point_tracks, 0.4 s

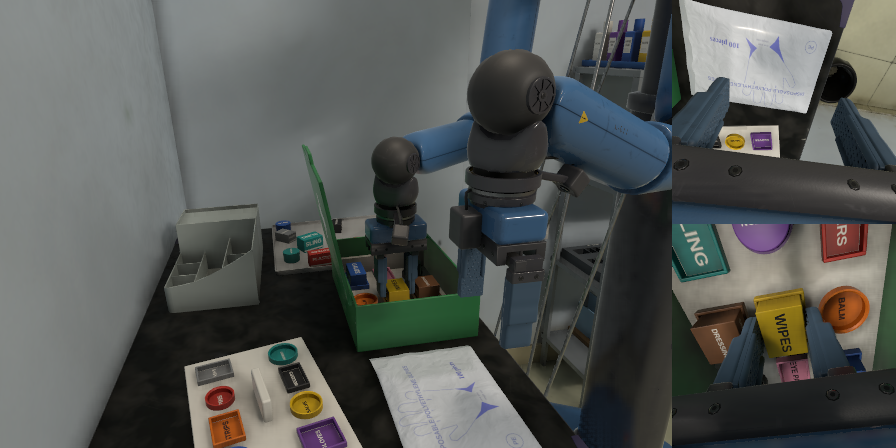R 104 108 832, 5 94 35, -99 10 -13, 40. L 166 90 510, 3 94 34, 15 33 -93, 94. Base. Camera 432, -5 -93 -35
0: (394.4, 220.7, 0.790)
1: (411.3, 283.1, 0.835)
2: (377.9, 287.0, 0.828)
10: (499.4, 200.1, 0.469)
11: (517.1, 336.5, 0.457)
12: (467.9, 283.0, 0.563)
base: (0.000, 0.000, 0.000)

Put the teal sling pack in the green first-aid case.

0: (389.8, 193.5, 0.792)
1: (406.6, 257.1, 0.838)
2: (373.6, 261.3, 0.828)
10: (499.5, 199.8, 0.469)
11: (517.2, 336.3, 0.457)
12: (468.0, 282.8, 0.563)
